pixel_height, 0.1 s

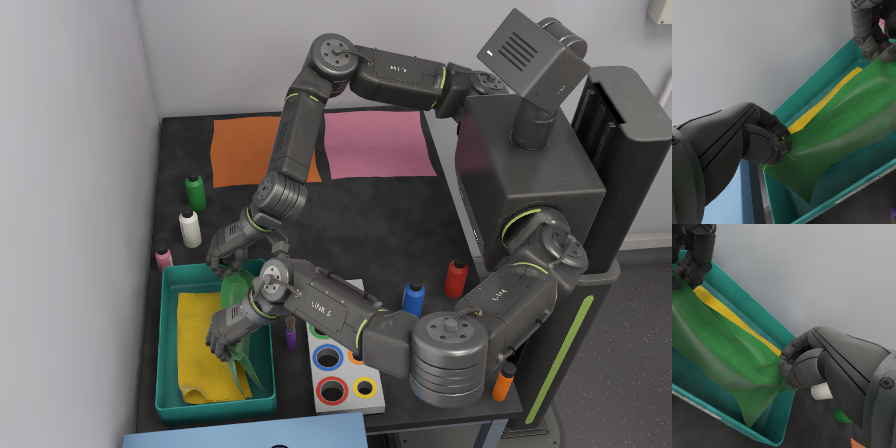R -167 995 803, 0 100 0, -99 0 -12, 0, tips 15 47 98, 17 56 105, 4 56 104, -10 49 101, -24 55 92. L -148 996 649, 0 100 0, 99 0 12, 0, tips 14 -42 101, 18 -54 106, 4 -55 104, -11 -50 102, -24 -51 91. Base. Camera 1107, 2 73 68, 100 -3 0

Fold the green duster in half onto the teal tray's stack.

R225274104500500500500t502516489i499480493m500492498r500499499l500500500 L226345102500500500500t503477485i498523491m500506498r500501499 B500500500
